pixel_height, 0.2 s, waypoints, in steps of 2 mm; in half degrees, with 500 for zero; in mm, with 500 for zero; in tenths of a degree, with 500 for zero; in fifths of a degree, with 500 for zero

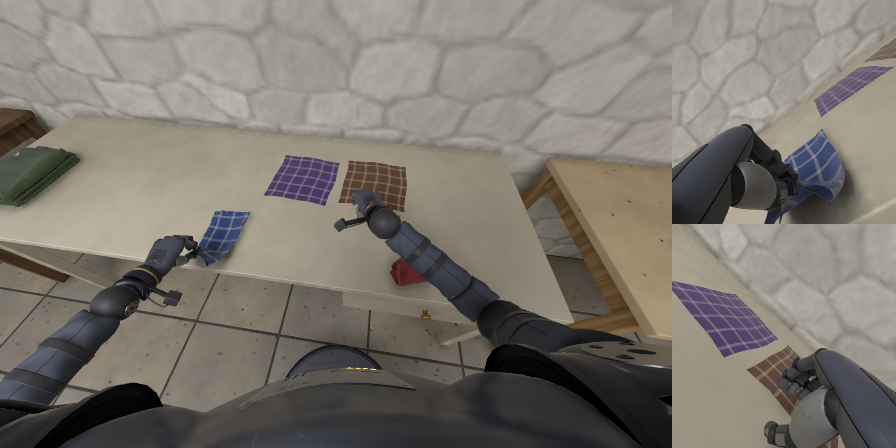R 72 576 461, -6 94 33, -16 -34 93, 40, tips 15 19 125, 21 74 126, 4 74 125, -13 74 121, -28 77 109. L -408 582 316, 8 86 51, -13 52 -85, 0, tips 15 -39 126, 22 -49 125, 5 -49 125, -12 -47 122, -28 -49 109. Base. Head -5 55. Camera 1454, 0 82 57, 100 0 0

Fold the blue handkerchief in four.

R357209439500500500501t500500500i500500500m500500500r500500500l500500500 L197242442491500501500t501483494i498508497m500502499r500499500l500500500 B500500500
